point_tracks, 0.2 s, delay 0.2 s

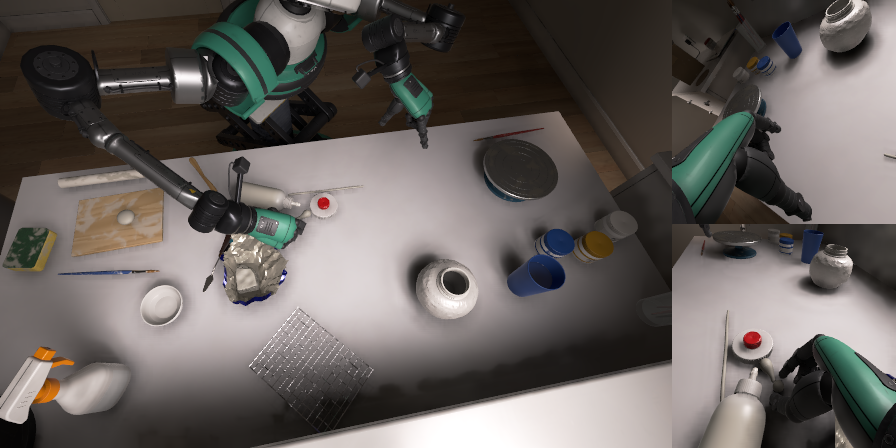R -105 -8 769, 15 -5 99, 92 36 -12, 12, tips 15 27 125, 15 65 125, 6 43 74, -10 40 66, -22 39 59. L 162 -217 761, -2 43 90, -82 -53 23, 72, tips 15 12 123, 16 -106 124, 6 -44 74, -10 -40 66, -21 -39 60. Camera 708, 2 -43 -90
0: (274.6, 221.9, 0.650)
1: (285.3, 217.1, 0.771)
2: (297.3, 221.9, 0.767)
3: (0.015, 0.027, 0.125)
4: (0.015, 0.065, 0.125)
5: (0.006, 0.043, 0.074)
6: (-0.010, 0.040, 0.066)
7: (-0.022, 0.039, 0.059)
10: (415.6, 91.7, 0.652)
11: (386.5, 123.1, 0.771)
12: (419.9, 140.9, 0.750)
13: (0.015, 0.012, 0.123)
14: (0.016, -0.106, 0.124)
15: (0.006, -0.044, 0.074)
16: (-0.010, -0.040, 0.066)
17: (-0.021, -0.039, 0.060)

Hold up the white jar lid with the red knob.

0: (274.6, 221.7, 0.650)
1: (285.8, 217.1, 0.770)
2: (296.4, 221.4, 0.767)
3: (0.015, 0.032, 0.124)
4: (0.015, 0.062, 0.125)
7: (-0.021, 0.039, 0.060)
10: (415.7, 92.1, 0.652)
11: (386.5, 123.4, 0.771)
12: (419.9, 141.2, 0.751)
17: (-0.021, -0.038, 0.060)
